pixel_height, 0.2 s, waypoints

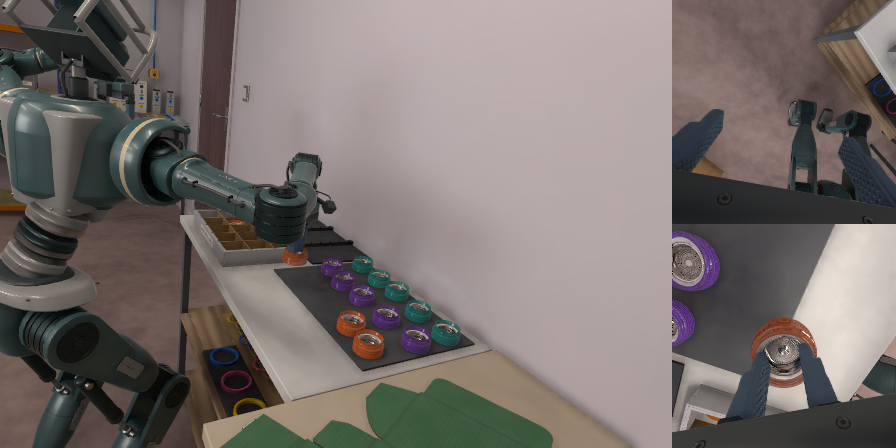R -42 391 1004, 0 100 -1, -42 -1 -91, 29. L -670 198 1382, 0 100 0, 90 0 -43, 110. Base. Camera 499, 4 30 95, 99 -15 0

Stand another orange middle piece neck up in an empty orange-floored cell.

R281240108500500501505 L115120301500500500500 B500500500
